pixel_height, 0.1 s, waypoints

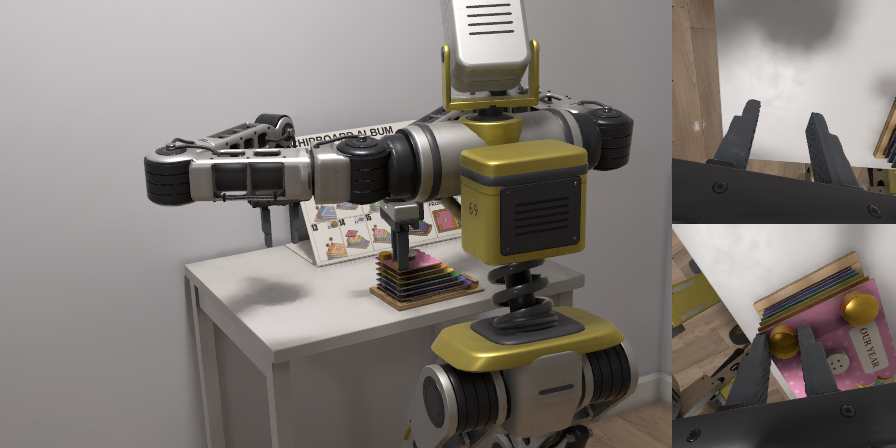R 93 560 1621, 0 100 0, -20 0 98, 24. L -132 509 1631, 0 100 1, 95 0 31, 40. Base. Camera 653, -2 29 96, 100 5 0

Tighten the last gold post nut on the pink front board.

R400258093500532500476 L281237144500500500500 B501500500
